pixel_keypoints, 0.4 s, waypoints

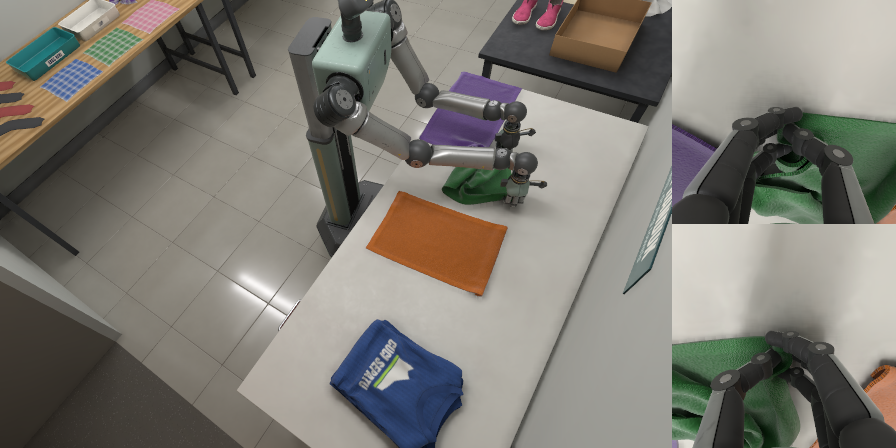R 669 -93 1667, 15 47 87, -11 88 -46, 3, tips 0 -11 143, 23 -10 141, 0 9 148, -23 -5 142. L 684 -273 1775, 14 56 81, 0 82 -57, 1, tips 0 7 143, 23 10 141, 0 -12 148, -23 5 142. Base. Camera 2266, -14 -52 -84

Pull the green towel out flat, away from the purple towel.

R679435496673460494673463497t500519490i500499499m500483493r500496498 L670364497667397499667394495t500483490i500500500m500519492r500503498 B500500500
